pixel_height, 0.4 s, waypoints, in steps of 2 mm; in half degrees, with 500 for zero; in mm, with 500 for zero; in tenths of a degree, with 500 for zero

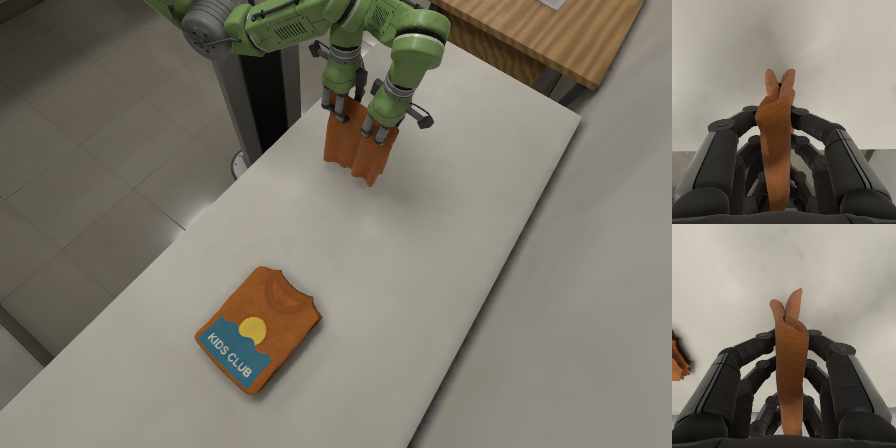R 61 589 519, 6 100 -5, 62 0 78, 3, tips 18 -7 146, 18 13 147, -18 11 147, -18 -8 147. L 141 590 456, -6 100 5, -63 0 -78, 3, tips 19 3 146, 18 -16 146, -18 -15 147, -18 4 147. Base. Camera 1622, 7 93 36, 100 -8 0

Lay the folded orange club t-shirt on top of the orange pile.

R341111516500500500497t500526484i500462476m500460474r500540472 L376135517500500499497t500474483i500538478m500539476r500464473 B541449500
